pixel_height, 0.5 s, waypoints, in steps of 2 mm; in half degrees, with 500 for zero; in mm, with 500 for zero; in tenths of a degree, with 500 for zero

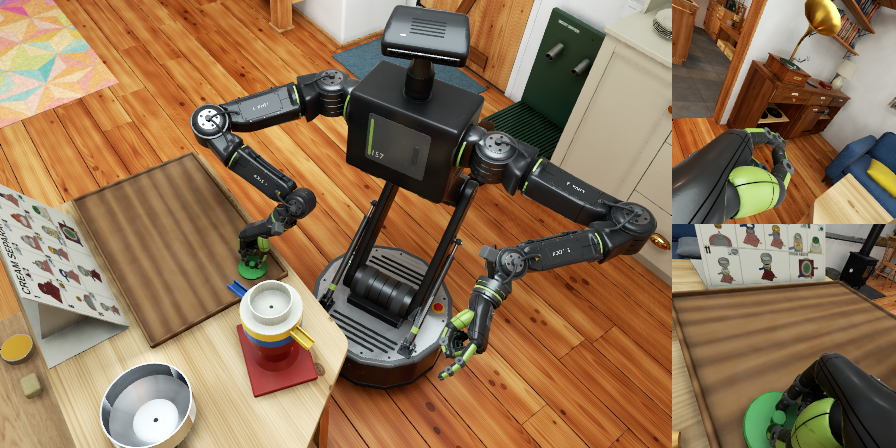R -177 1174 860, -11 93 -36, -96 0 29, 4, tips 15 32 124, 16 59 126, 6 44 74, -10 40 66, -21 39 59. L 215 945 504, -88 43 -22, -24 0 97, 0, tips 32 -78 94, 29 -110 121, 6 -40 64, -10 -37 59, -22 -38 54. Base. Camera 1965, 3 76 65, 100 -3 0

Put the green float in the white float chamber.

R251259402500500500496t501512496i501490497m500500495r500500495l501501495 L431346510t501500500i500500500m500500500r500500500l499501500 B500500500
